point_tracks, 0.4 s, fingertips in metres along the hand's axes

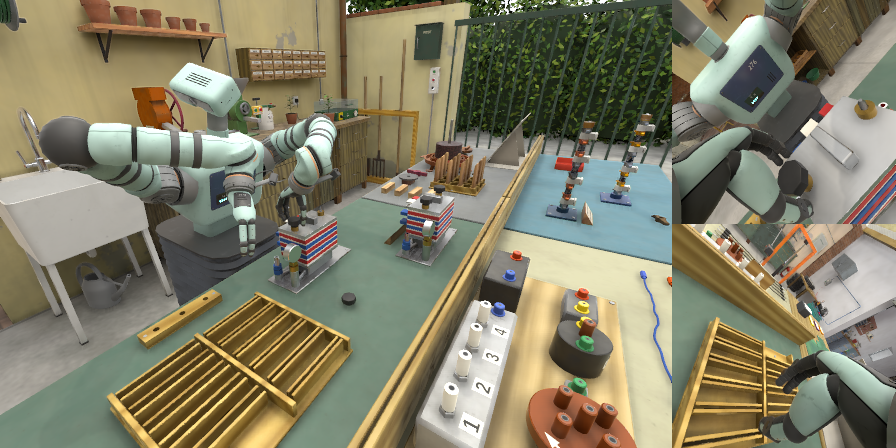R -190 48 673, -9 93 36, 28 37 -89, 38, tips 12 14 104, 20 64 105, 5 65 105. L -114 -13 853, 3 90 44, 79 25 -56, 51, tips 13 -7 104, 20 -71 105, 5 -71 105. Base. Camera 537, -3 -90 -44
0: (245.4, 191.1, 0.629)
1: (245.7, 239.5, 0.698)
2: (246.4, 251.3, 0.647)
3 thumb: (0.012, 0.014, 0.104)
4 index: (0.020, 0.064, 0.105)
5 middle: (0.005, 0.065, 0.105)
10: (288.8, 175.6, 0.801)
11: (302.6, 221.4, 0.833)
12: (283.9, 215.2, 0.873)
13 thumb: (0.013, -0.007, 0.104)
14 index: (0.020, -0.071, 0.105)
15 middle: (0.005, -0.071, 0.105)
base: (0.000, 0.000, 0.000)

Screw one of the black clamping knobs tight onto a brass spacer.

0: (245.3, 191.1, 0.629)
1: (245.6, 239.6, 0.698)
2: (246.3, 251.3, 0.647)
4 index: (0.020, 0.065, 0.105)
5 middle: (0.005, 0.064, 0.105)
10: (288.5, 175.8, 0.801)
11: (305.0, 219.8, 0.843)
12: (281.3, 217.2, 0.864)
15 middle: (0.005, -0.072, 0.105)
